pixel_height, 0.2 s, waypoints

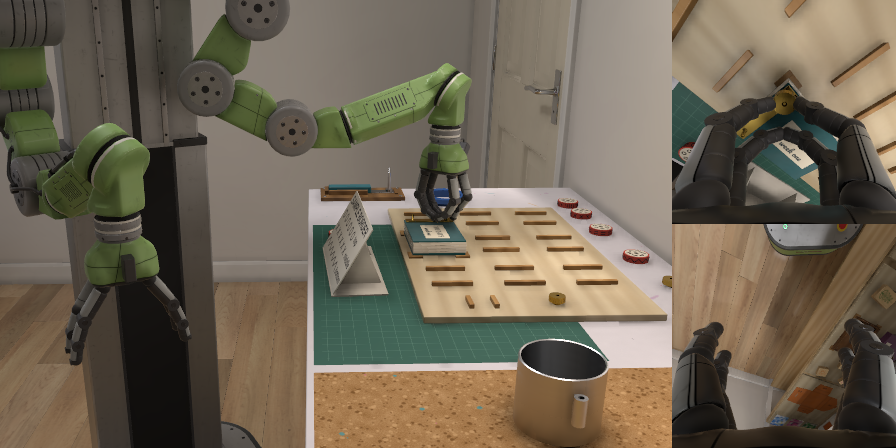R -286 460 906, 0 100 0, 88 0 47, 126, tips 18 -74 147, 18 74 147, -18 74 147, -18 -74 147. L 212 431 1392, 0 100 0, 77 0 -64, 16, tips 19 16 145, 18 -16 145, -18 -5 141, -18 4 141. Base. Camera 490, 0 31 95, 100 0 0

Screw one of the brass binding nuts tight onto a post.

R129337030500500500500 L437212059500554499485t499469482i500543471m500529480r500471480 B500501500
